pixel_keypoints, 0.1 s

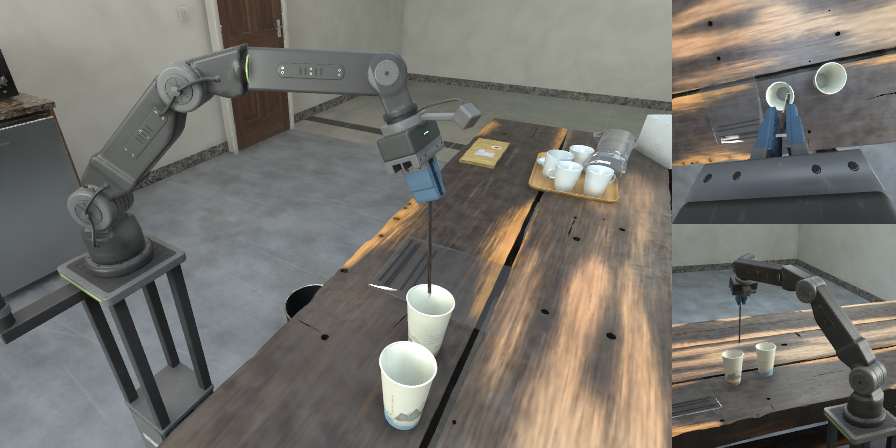R 142 -51 624, 39 89 25, -55 44 -71, 10. Camera 647, -1 -85 -52

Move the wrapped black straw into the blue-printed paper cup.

R549346429584459428577469431
